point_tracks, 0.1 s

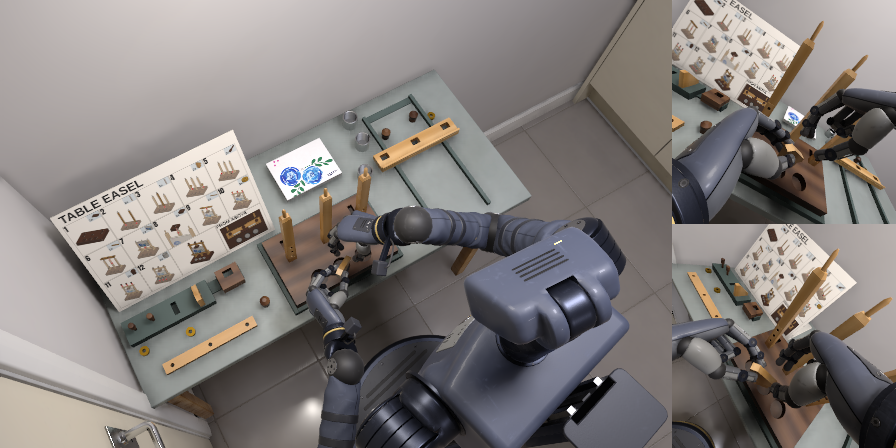R 25 63 1304, -10 49 86, -89 -44 15, 25, tips 15 27 125, 24 67 125, 6 67 126, -10 40 66, -21 39 59. L 5 108 1317, 40 -63 67, 90 42 -15, 7, tips 14 -35 124, 23 -57 125, 5 -56 125, -10 -43 56, -22 -42 51. Base. Camera 1405, 1 -39 -92
0: (353.9, 225.0, 1.201)
1: (356.0, 256.8, 1.301)
2: (337.5, 247.6, 1.308)
3: (0.015, 0.027, 0.125)
4: (0.024, 0.067, 0.125)
5: (0.006, 0.067, 0.126)
6: (-0.010, 0.040, 0.066)
7: (-0.021, 0.039, 0.059)
10: (314.5, 312.0, 1.237)
11: (342.9, 275.0, 1.315)
12: (332.1, 269.8, 1.319)
13: (0.014, -0.035, 0.124)
14: (0.023, -0.057, 0.125)
15: (0.005, -0.056, 0.125)
16: (-0.010, -0.043, 0.056)
17: (-0.022, -0.042, 0.051)
base: (0.000, 0.000, 0.000)

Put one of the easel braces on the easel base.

0: (353.3, 225.6, 1.202)
1: (355.9, 258.7, 1.301)
2: (337.6, 249.3, 1.308)
5: (0.006, 0.066, 0.125)
6: (-0.010, 0.040, 0.065)
7: (-0.021, 0.039, 0.060)
10: (314.6, 312.0, 1.237)
11: (341.7, 274.4, 1.316)
12: (333.5, 270.5, 1.319)
13: (0.016, -0.055, 0.117)
14: (0.022, -0.047, 0.121)
15: (0.005, -0.044, 0.119)
16: (-0.010, -0.043, 0.055)
